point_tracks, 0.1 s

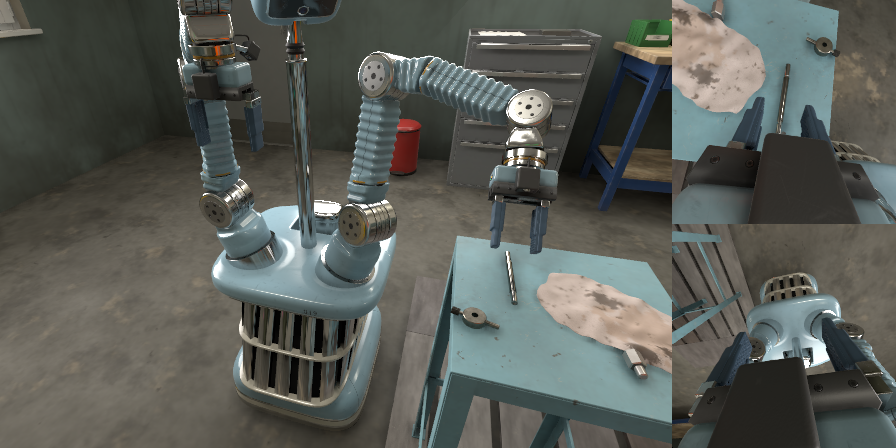R -185 -145 638, 2 85 53, -96 -14 26, 94. L 293 31 601, -19 97 -17, -96 -14 25, 50. Camera 1190, -2 -85 -53
0: (215.0, 64.5, 0.574)
1: (258.1, 141.7, 0.623)
2: (200.0, 136.5, 0.652)
10: (521.9, 172.7, 0.622)
11: (491.7, 238.8, 0.609)
12: (538.0, 245.4, 0.592)

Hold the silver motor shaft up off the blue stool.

0: (215.0, 64.5, 0.574)
1: (258.0, 141.7, 0.623)
2: (200.0, 136.5, 0.653)
10: (522.7, 175.5, 0.625)
11: (493.3, 241.2, 0.610)
12: (539.5, 247.7, 0.593)
